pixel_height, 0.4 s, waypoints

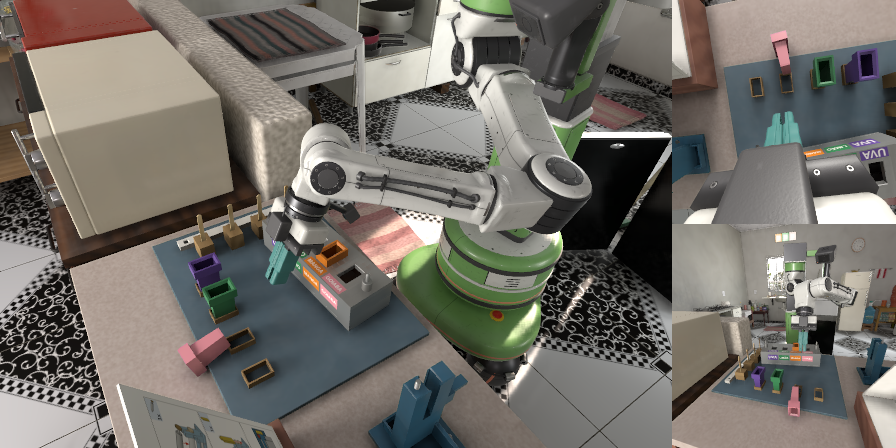R -81 571 521, -35 91 -24, -57 0 82, 5. Base. Camera 724, 2 66 75, 100 -3 0

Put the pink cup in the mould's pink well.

R209326085517493477543 B500500500
